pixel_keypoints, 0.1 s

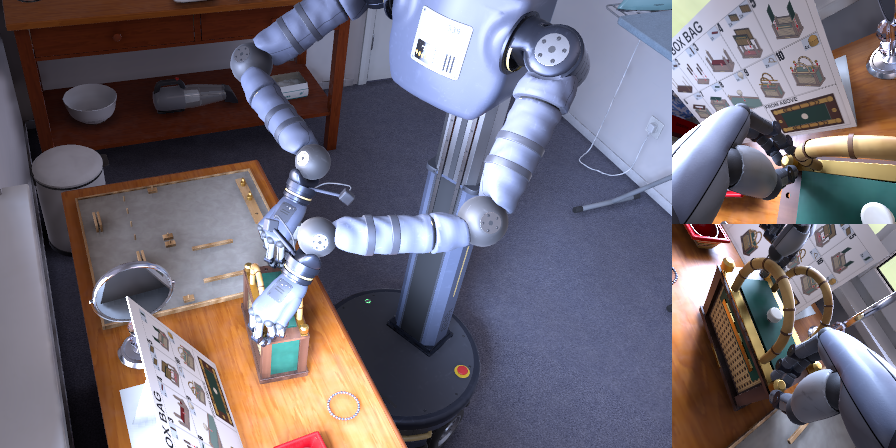R -112 77 1487, -9 74 67, -56 51 -65, 8, tips 15 35 124, 24 58 125, 6 58 125, -10 43 56, -22 42 51. L -131 208 1339, -9 74 67, 66 -46 60, 6, tips 14 -36 124, 24 -58 126, 4 -57 125, -10 -42 56, -22 -41 51. Base. Camera 1202, 9 -74 -67

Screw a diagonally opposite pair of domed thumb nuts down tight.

R449490500450548498444556501t502525489i497487495m500490495r500500500l500500500 L433597499436657497427662502t503474488i496516493m501513493r500500500l500500500 B500500500
